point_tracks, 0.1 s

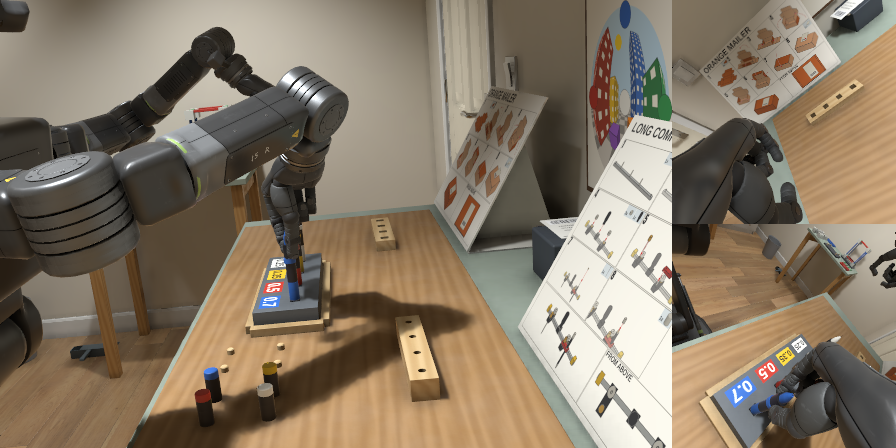R -66 30 942, 10 97 24, -39 -18 90, 5, tips 15 32 125, 15 60 127, 6 44 74, -10 40 66, -21 39 59. L -126 -177 1412, 10 97 24, -99 10 2, 15, tips 17 -26 107, 17 -68 108, 6 -43 74, -9 -40 66, -21 -39 59. Base. Camera 371, -10 -97 -24
0: (276.8, 159.0, 0.913)
1: (290.1, 246.6, 0.930)
2: (284.2, 242.8, 0.953)
3: (0.015, 0.032, 0.125)
4: (0.015, 0.060, 0.127)
5: (0.006, 0.044, 0.074)
6: (-0.010, 0.040, 0.066)
7: (-0.021, 0.039, 0.059)
10: (267.2, 78.8, 1.383)
11: (266.1, 138.4, 1.413)
12: (282.7, 136.7, 1.412)
13: (0.017, -0.026, 0.107)
14: (0.017, -0.068, 0.108)
15: (0.006, -0.043, 0.074)
16: (-0.009, -0.040, 0.066)
17: (-0.021, -0.039, 0.059)
base: (0.000, 0.000, 0.000)

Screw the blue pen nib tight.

0: (277.5, 159.3, 0.914)
1: (288.9, 246.7, 0.933)
2: (286.4, 243.3, 0.952)
3: (0.016, 0.041, 0.122)
4: (0.017, 0.051, 0.123)
5: (0.006, 0.044, 0.072)
6: (-0.010, 0.040, 0.064)
7: (-0.021, 0.039, 0.057)
10: (267.3, 78.9, 1.384)
11: (266.3, 138.5, 1.413)
12: (282.8, 136.8, 1.412)
